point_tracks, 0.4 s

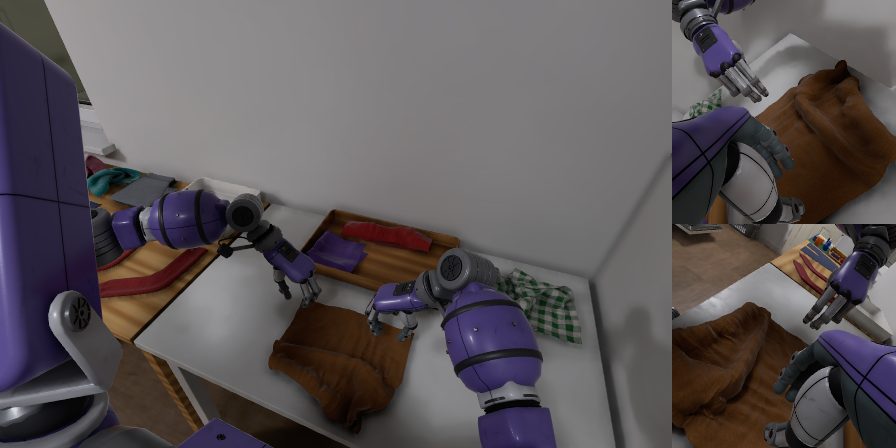R 108 215 700, 1 79 61, -91 -24 33, 31, tips 15 24 124, 23 69 125, 6 70 126, -10 40 66. L -87 163 776, 3 79 61, -91 -22 35, 30, tips 15 -24 125, 24 -69 125, 6 -69 125, -10 -40 67. Base. Camera 1468, -3 -79 -61
0: (394.5, 290.2, 0.627)
1: (401.2, 335.1, 0.692)
2: (376.8, 326.4, 0.709)
3: (0.015, 0.024, 0.124)
4: (0.023, 0.069, 0.125)
5: (0.006, 0.070, 0.126)
6: (-0.010, 0.040, 0.066)
10: (289.8, 256.6, 0.703)
11: (286.3, 293.2, 0.785)
12: (305.8, 299.8, 0.768)
13: (0.015, -0.024, 0.125)
14: (0.024, -0.069, 0.125)
15: (0.006, -0.069, 0.125)
16: (-0.010, -0.040, 0.067)
base: (0.000, 0.000, 0.000)

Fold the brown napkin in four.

0: (401.5, 285.5, 0.663)
1: (407.9, 328.1, 0.729)
2: (384.3, 320.0, 0.746)
3: (0.015, 0.023, 0.124)
4: (0.023, 0.069, 0.126)
6: (-0.010, 0.041, 0.066)
10: (299.7, 257.0, 0.735)
11: (295.3, 291.9, 0.817)
12: (314.5, 298.3, 0.800)
14: (0.024, -0.070, 0.126)
15: (0.006, -0.069, 0.126)
